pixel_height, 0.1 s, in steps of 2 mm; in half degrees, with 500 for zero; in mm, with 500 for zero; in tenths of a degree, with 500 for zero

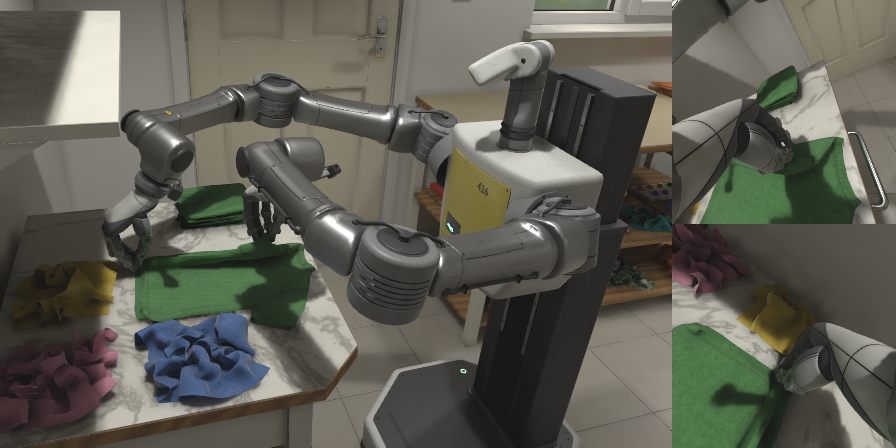R -351 630 951, 14 99 4, -94 15 -31, 0, tips 19 52 131, 19 61 136, 6 55 133, -11 53 131. L -104 594 1014, 0 100 0, 65 0 -76, 0, tips 18 -47 132, 26 -61 135, 7 -61 135, -11 -56 132. Base. Camera 1457, 2 49 87, 100 -5 0

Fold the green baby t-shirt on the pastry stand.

R137261413t502520489i502478491m500496498 L269241426500500500500t503475487i496518492m499509496r500499500 B500500500
